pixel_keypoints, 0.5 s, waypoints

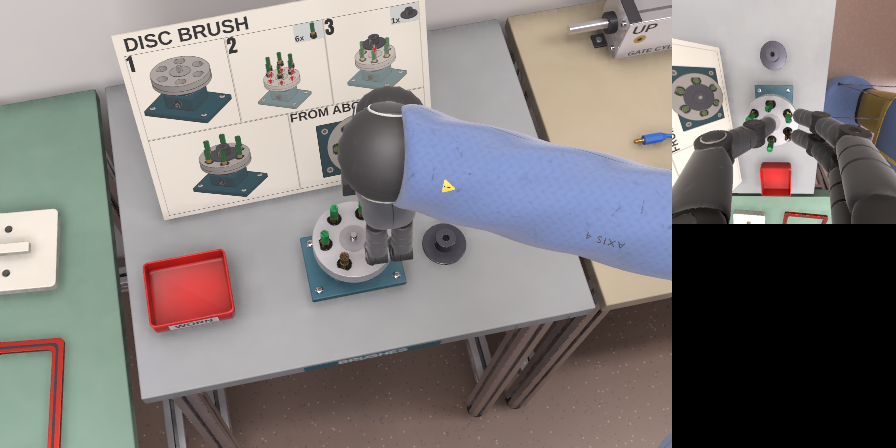R 58 4 1132, 1 40 92, 14 91 -39, 20, tips 0 -22 176, 15 21 178, -15 21 178. Base. Camera 2098, -1 -40 -92

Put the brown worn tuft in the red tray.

R514472512516506511511554509t500500500i500500500m500500500 B500500500
